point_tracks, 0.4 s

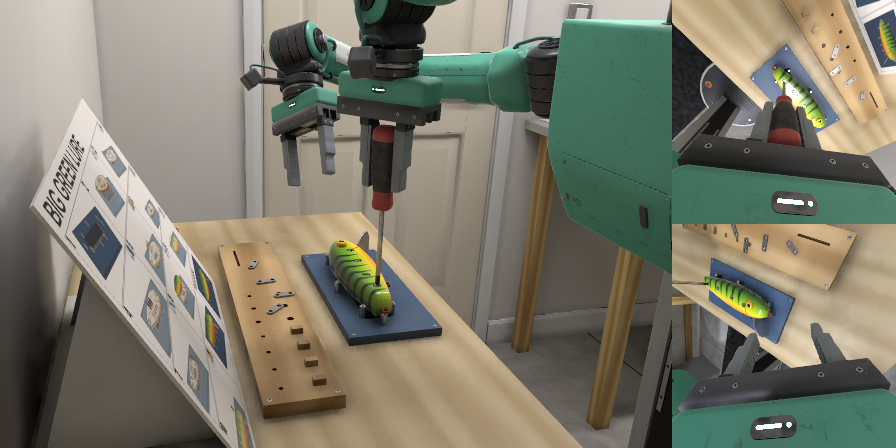R -40 -80 1026, 11 98 -15, -70 18 69, 70. L 57 -54 778, -3 94 35, -83 -22 51, 29. Base. Camera 387, 3 -94 -34
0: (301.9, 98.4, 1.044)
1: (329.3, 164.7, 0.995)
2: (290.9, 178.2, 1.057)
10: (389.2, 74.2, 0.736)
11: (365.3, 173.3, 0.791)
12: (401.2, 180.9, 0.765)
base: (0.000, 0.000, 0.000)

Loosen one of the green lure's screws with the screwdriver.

0: (301.9, 98.6, 1.044)
1: (329.2, 165.0, 0.995)
2: (290.8, 178.4, 1.058)
10: (389.1, 68.1, 0.736)
11: (367.6, 169.9, 0.782)
12: (399.4, 173.4, 0.771)
